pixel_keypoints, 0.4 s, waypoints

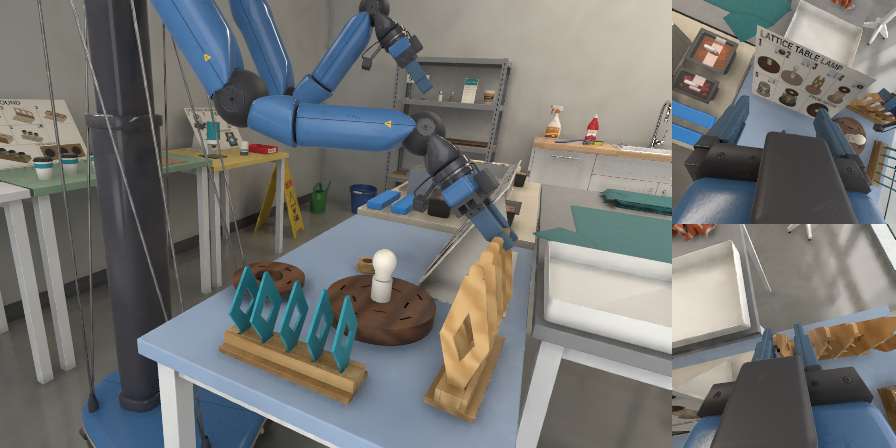R 275 27 663, 57 81 -13, -52 23 -82, 30. L 224 -344 1014, 58 81 10, -23 29 -93, 94. Camera 409, 7 -95 -31

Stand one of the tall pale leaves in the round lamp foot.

R628447497673532480671538517 L561233500587293500588295500
